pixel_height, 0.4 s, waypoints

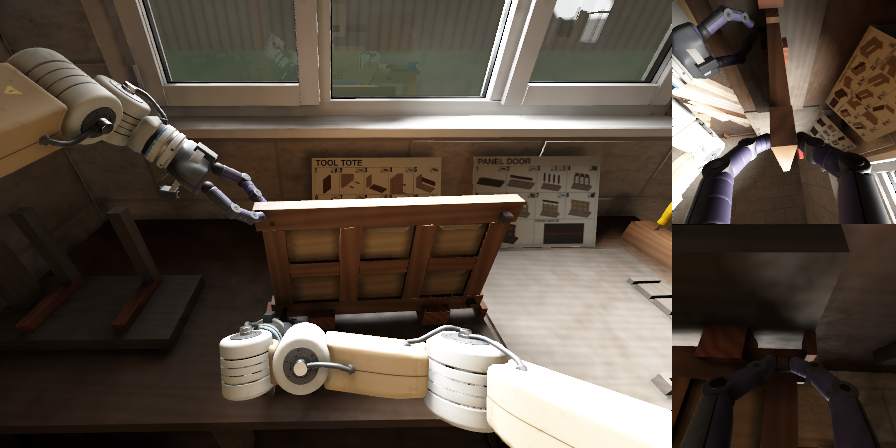R -113 508 374, 0 67 74, -100 1 -1, 9, tips 0 -15 146, 0 11 145. L -134 257 422, 70 70 10, -7 -7 99, 19, tips 0 18 145, 0 -18 146. Base. Head -12 34. Camera 607, 0 57 82, 100 0 0

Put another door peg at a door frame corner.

R282317099502498500491t500531482i500459470 L259210346502500500485t500477489i500534483 B500500500
